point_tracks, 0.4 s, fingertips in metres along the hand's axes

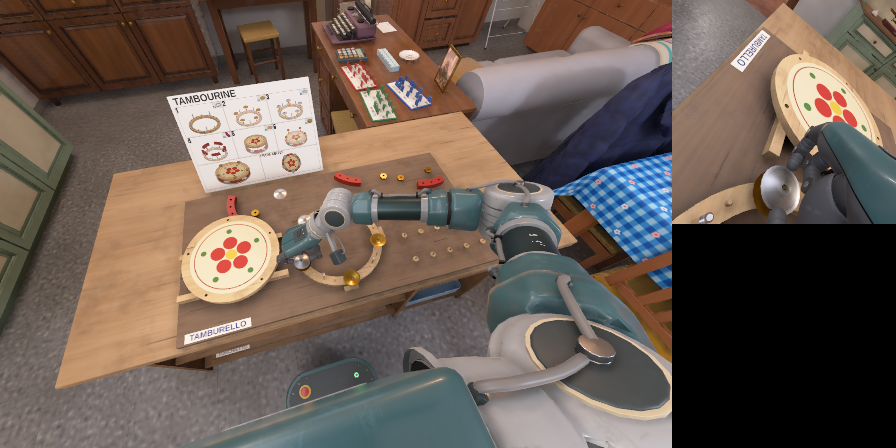R -94 101 686, 1 54 84, -98 15 -9, 24, tips 16 19 107, 17 73 108, 6 45 63, -10 42 56, -22 41 51. Base. Camera 680, 0 -54 -84
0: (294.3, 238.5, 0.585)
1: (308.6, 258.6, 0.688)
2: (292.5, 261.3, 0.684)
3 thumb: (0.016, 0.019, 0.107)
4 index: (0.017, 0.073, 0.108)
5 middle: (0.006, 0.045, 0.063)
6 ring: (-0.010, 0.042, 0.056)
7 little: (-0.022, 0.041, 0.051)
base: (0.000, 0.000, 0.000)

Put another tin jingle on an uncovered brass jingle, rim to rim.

0: (294.9, 239.7, 0.591)
1: (306.2, 259.9, 0.693)
2: (295.7, 261.7, 0.690)
3 thumb: (0.016, 0.025, 0.105)
4 index: (0.017, 0.066, 0.106)
7 little: (-0.021, 0.041, 0.051)
